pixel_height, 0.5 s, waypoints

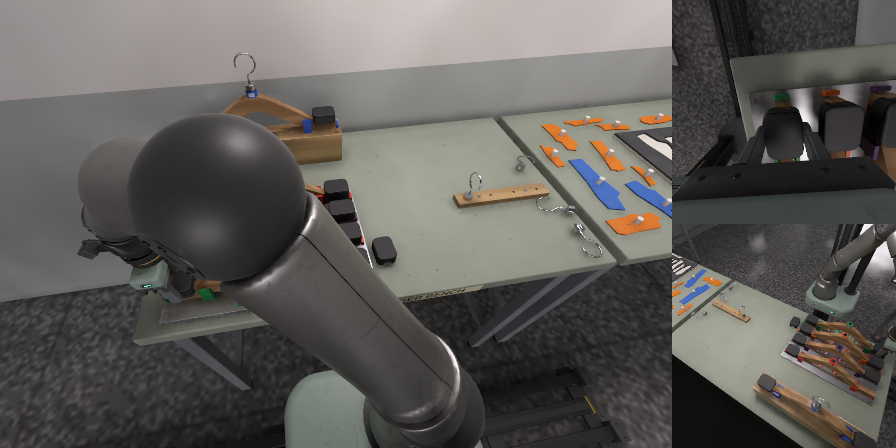R -327 563 281, 0 100 0, -17 0 99, 47. Base. Camera 626, 0 79 62, 100 0 0

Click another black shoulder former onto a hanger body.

R180288047500500500490 B500500500
